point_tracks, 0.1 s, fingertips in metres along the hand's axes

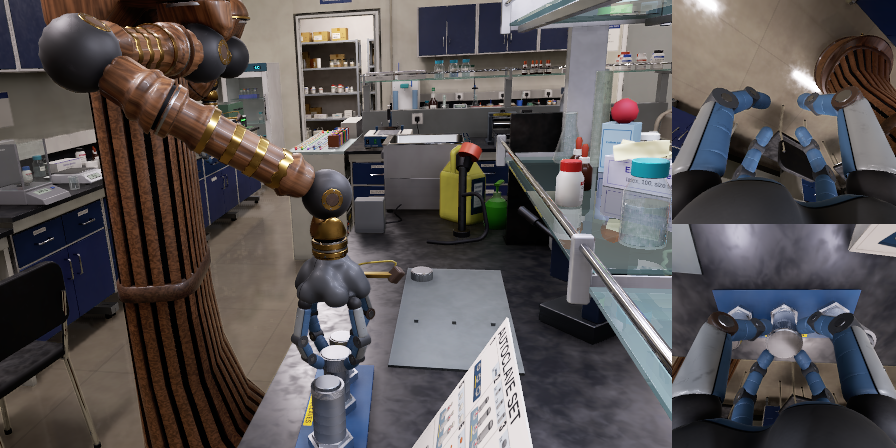R 0 224 976, 5 96 27, -79 21 -58, 54, tips 0 -36 178, 38 0 178, 0 37 179, -36 0 179. L -469 -260 2161, 4 96 28, 92 7 -38, 60, tips 0 40 179, 39 0 178, 0 -39 178, -39 0 178. Base. Camera 606, -4 -96 -27
0: (331.2, 286.9, 0.943)
1: (350.9, 343.4, 0.998)
2: (317.9, 357.7, 0.955)
3 thumb: (0.000, -0.036, 0.178)
4 index: (0.038, 0.000, 0.178)
5 middle: (0.000, 0.037, 0.179)
6 ring: (-0.036, 0.000, 0.179)
10: (210.9, 124.9, 2.127)
11: (222.8, 156.3, 2.145)
12: (205.6, 155.8, 2.176)
13 thumb: (0.000, 0.040, 0.179)
14 index: (0.039, 0.000, 0.178)
15 middle: (0.000, -0.039, 0.178)
16 ring: (-0.039, 0.000, 0.178)
base: (0.000, 0.000, 0.000)

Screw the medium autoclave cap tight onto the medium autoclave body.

0: (331.6, 286.8, 0.944)
1: (346.3, 339.8, 1.013)
2: (322.5, 361.8, 0.941)
3 thumb: (0.000, -0.043, 0.179)
4 index: (0.042, 0.000, 0.178)
5 middle: (0.001, 0.043, 0.179)
6 ring: (-0.044, 0.000, 0.178)
10: (211.0, 124.9, 2.128)
11: (222.8, 156.3, 2.146)
12: (205.6, 155.8, 2.176)
13 thumb: (0.000, 0.040, 0.178)
14 index: (0.040, 0.000, 0.179)
15 middle: (0.000, -0.040, 0.179)
16 ring: (-0.040, 0.000, 0.179)
